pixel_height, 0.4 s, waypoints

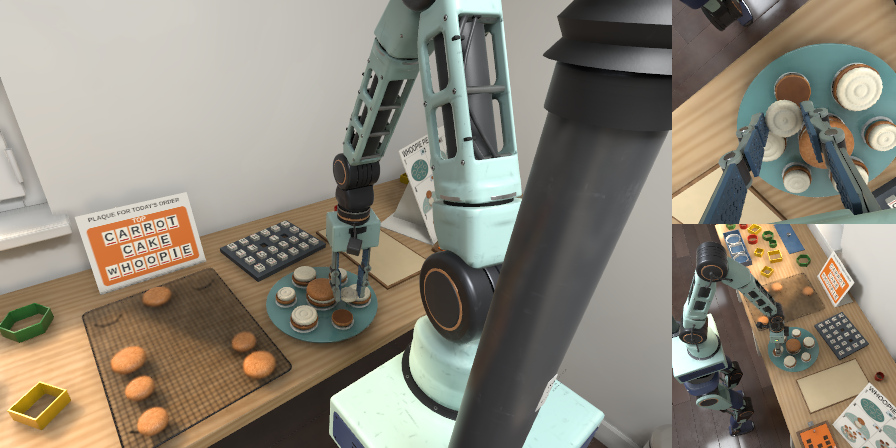R 45 553 670, 0 100 1, -97 1 -26, 40. Base. Camera 647, 2 50 86, 100 -3 0

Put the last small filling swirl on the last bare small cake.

R344293091499498500499 B500500500
